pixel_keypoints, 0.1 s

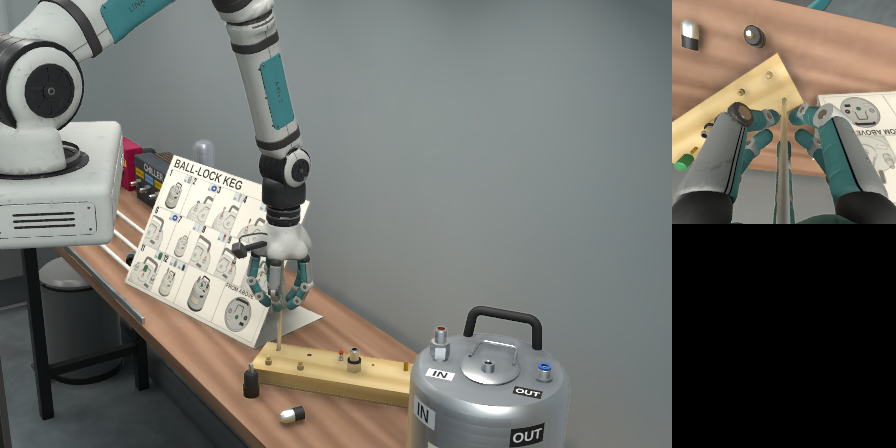R -100 135 1649, -5 94 34, 17 -33 93, 29, tips 0 -22 146, 22 -7 146, 13 18 147, -13 19 146, -21 -7 147. Base. Camera 859, 2 -93 -36

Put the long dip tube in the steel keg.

R446519500441618502447604499t500501500i500500500m500499500r501499500l501500500
